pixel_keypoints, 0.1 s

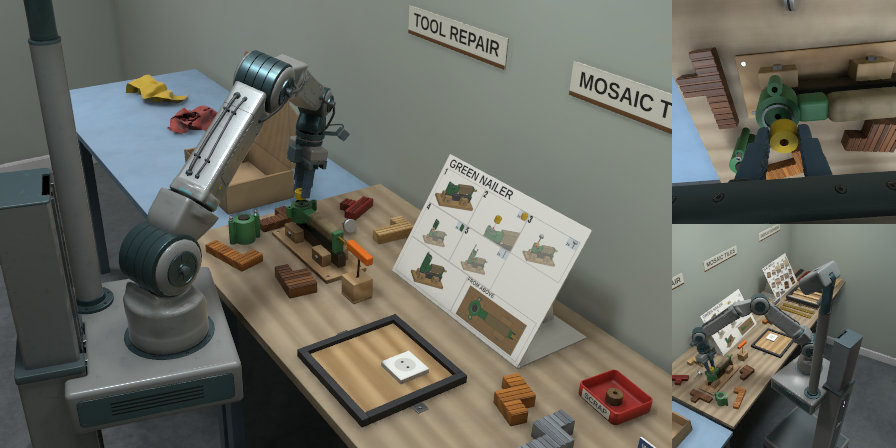R -82 -81 1917, -15 91 38, 52 40 -76, 28. Base. Camera 980, 0 -88 -48

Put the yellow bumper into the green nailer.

R472377503463445498468449509
